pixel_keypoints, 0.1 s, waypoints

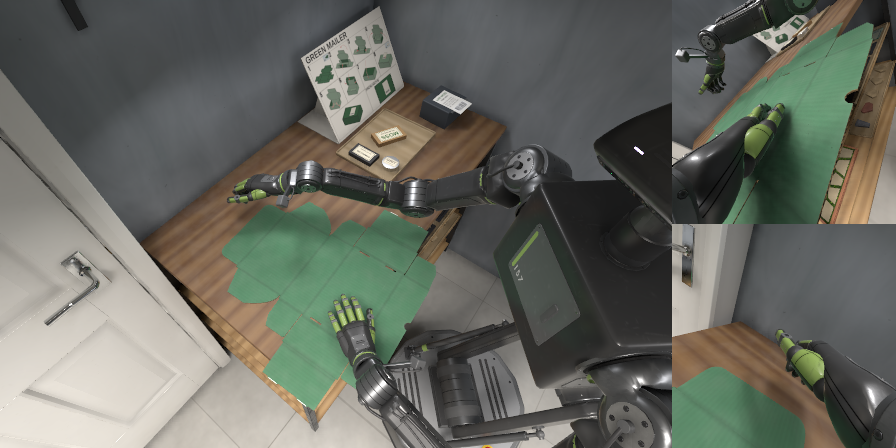R -239 -44 1061, -41 62 67, -85 -52 -4, 0, tips 65 96 80, 22 67 97, 5 70 104, -13 65 98, -30 58 85. L 55 294 955, -7 38 92, 25 90 -36, 33, tips 56 -104 74, 27 -145 92, 5 -158 96, -18 -147 93, -40 -122 85. Base. Camera 1770, 0 -58 -82

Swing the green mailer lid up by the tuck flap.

R427431501419479501411472501t500500500i500500500m500500500l500501500 L526662507523684507519662503t500500500i500502504m499511512r500503505l499499500 B500500500
